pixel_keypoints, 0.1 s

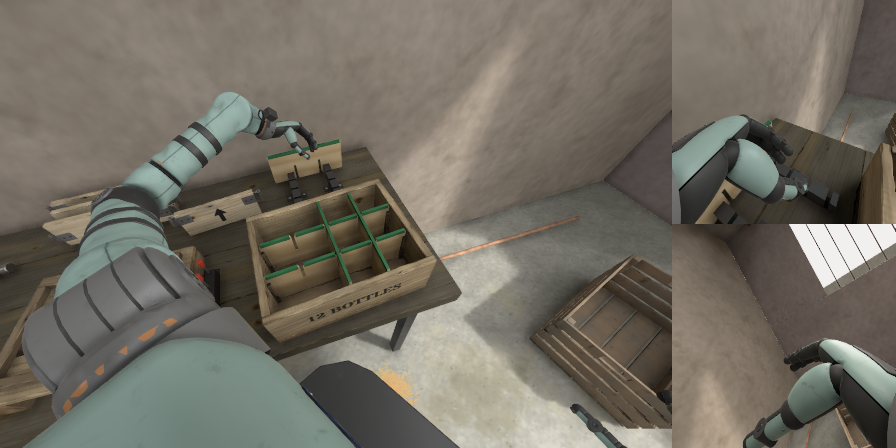R 365 231 319, -7 -69 72, 93 -30 -20, 81, tips 13 -10 103, 18 89 104, 3 90 105. L -70 -196 675, 62 67 41, -34 70 -63, 29, tips 13 -18 105, 18 -60 105, 4 -60 105. Base. Head 40 46. Camera 1369, -8 -63 -78

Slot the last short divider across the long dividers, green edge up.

R882918501741780501833761501 L438325530468383543473372536t500500500i500500500m500499499 B500500500
